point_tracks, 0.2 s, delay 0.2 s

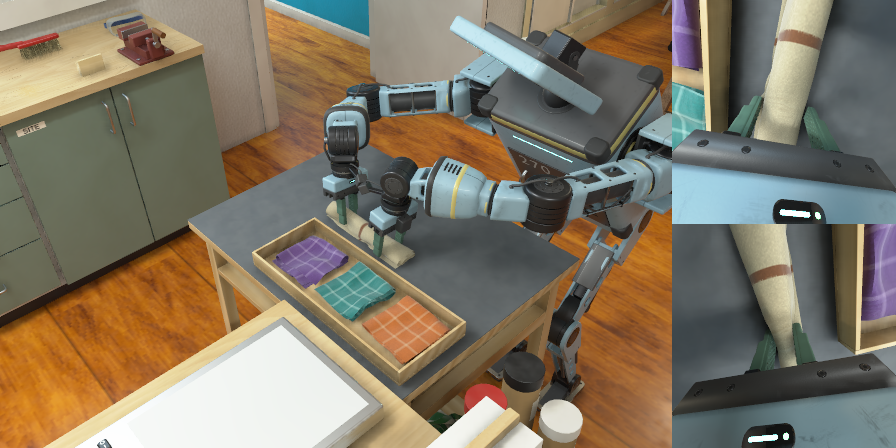R 31 -17 1676, 6 88 46, -76 34 -55, 24. L 126 50 1584, -6 73 68, 76 -40 50, 61. Base. Camera 1890, -6 -79 -62
0: (344.4, 172.7, 1.620)
1: (353.5, 213.2, 1.688)
2: (340.5, 219.1, 1.664)
10: (393.7, 206.3, 1.502)
11: (399.5, 236.8, 1.604)
12: (375.2, 250.8, 1.563)
base: (0.000, 0.000, 0.000)

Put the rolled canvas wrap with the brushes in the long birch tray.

0: (344.3, 172.8, 1.620)
1: (353.4, 213.3, 1.688)
2: (340.6, 219.0, 1.664)
10: (393.7, 206.3, 1.502)
11: (398.9, 237.1, 1.603)
12: (375.8, 250.4, 1.564)
